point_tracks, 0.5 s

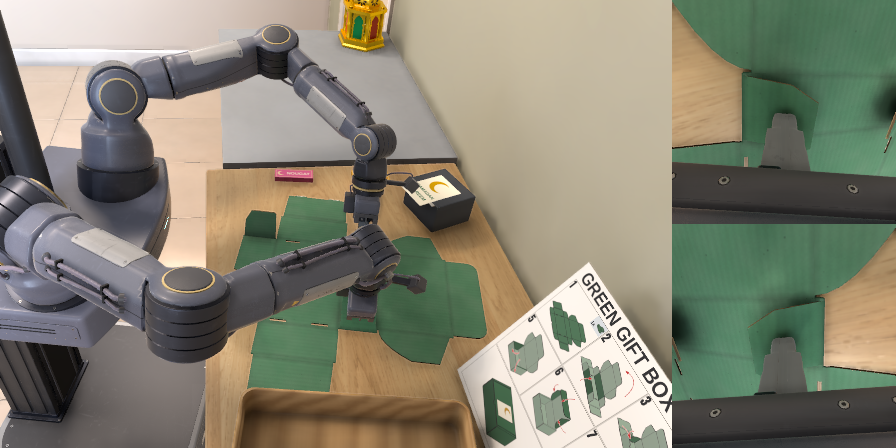R 41 155 1064, -6 49 87, -9 86 -50, 0. L 52 48 1188, -10 92 37, -3 37 -93, 0. Base. Camera 842, 9 -75 -65
0: (363.6, 279.5, 0.960)
1: (357.2, 300.8, 1.069)
2: (356.4, 310.8, 1.059)
10: (366.8, 191.5, 1.144)
11: (359.8, 247.7, 1.179)
12: (359.7, 243.9, 1.198)
base: (0.000, 0.000, 0.000)

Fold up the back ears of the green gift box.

0: (363.8, 277.6, 0.964)
1: (357.3, 300.6, 1.071)
2: (356.6, 310.5, 1.061)
10: (367.0, 193.7, 1.141)
11: (359.7, 249.3, 1.179)
12: (359.7, 245.1, 1.198)
